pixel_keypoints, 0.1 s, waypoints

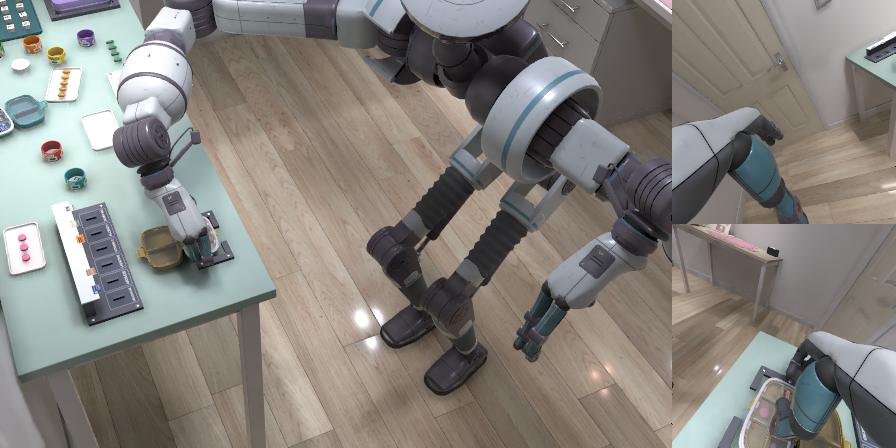R -274 50 1611, 12 58 80, 41 71 -58, 23, tips 24 28 133, 25 89 135, 9 54 92. L 336 147 1203, -4 67 74, 79 -44 44, 119, tips 21 14 152, 30 -130 154, 6 -130 154. Base. Camera 2066, 4 -67 -74

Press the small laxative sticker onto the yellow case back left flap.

R351484500362523501369550499t500500501i500500500m500500500 L741569500 B500500500
